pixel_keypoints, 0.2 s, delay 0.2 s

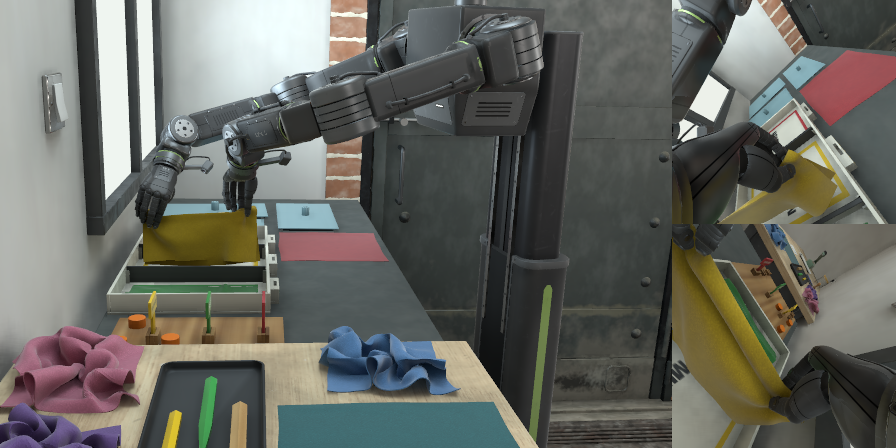R -373 -2 1493, -33 92 19, 8 23 -97, 0, tips 14 29 104, 17 40 105, 4 39 106, -10 39 102, -23 40 92. L -187 -25 1508, -5 96 26, 21 27 -94, 0, tips 16 -39 102, 17 -52 104, 4 -41 107, -11 -42 103, -23 -43 92. Base. Camera 501, 3 -97 -25

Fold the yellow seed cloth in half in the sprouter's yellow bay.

R336431501320509501318513501t501514496i500490496m499495498r500500500l500500500 L412408501411495501410492501t498493497i501503499m500507497r500500499l500499500 B500500500
